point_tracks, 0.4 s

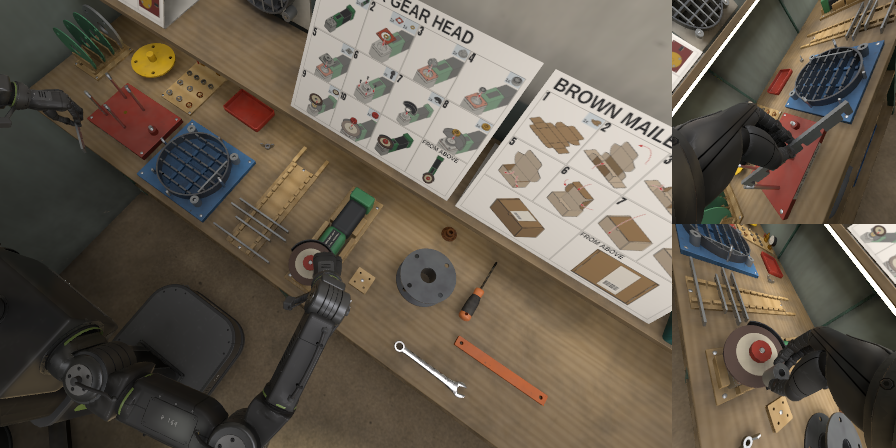R -35 118 869, -1 35 94, -3 -94 35, 17, tips 13 23 104, 20 51 105, 5 53 105, -9 36 47, -18 35 42. L -709 -277 973, -2 34 94, -90 40 -16, 0, tips 13 -34 103, 20 -44 106, 5 -45 105, -8 -36 47, -18 -35 43. Base. Camera 1013, 2 -34 -94
0: (319.5, 259.1, 0.757)
1: (320.9, 279.3, 0.863)
2: (320.6, 264.3, 0.876)
3: (0.013, 0.023, 0.104)
4: (0.020, 0.051, 0.105)
5: (0.005, 0.053, 0.105)
6: (-0.009, 0.036, 0.047)
7: (-0.018, 0.035, 0.042)
10: (40.8, 90.8, 0.860)
11: (70.4, 122.5, 0.971)
12: (77.9, 119.9, 0.974)
13: (0.013, -0.034, 0.103)
14: (0.020, -0.044, 0.106)
15: (0.005, -0.045, 0.105)
16: (-0.008, -0.036, 0.047)
17: (-0.018, -0.035, 0.043)
base: (0.000, 0.000, 0.000)

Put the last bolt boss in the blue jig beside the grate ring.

0: (272.9, 229.0, 0.781)
1: (279.6, 249.4, 0.889)
2: (279.5, 240.9, 0.897)
3: (0.015, 0.046, 0.096)
4: (0.018, 0.040, 0.102)
5: (0.005, 0.043, 0.101)
10: (40.5, 90.7, 0.859)
11: (70.1, 122.4, 0.971)
12: (77.8, 119.8, 0.974)
13: (0.018, -0.068, 0.082)
14: (0.014, -0.021, 0.092)
15: (0.004, -0.026, 0.093)
16: (-0.008, -0.035, 0.047)
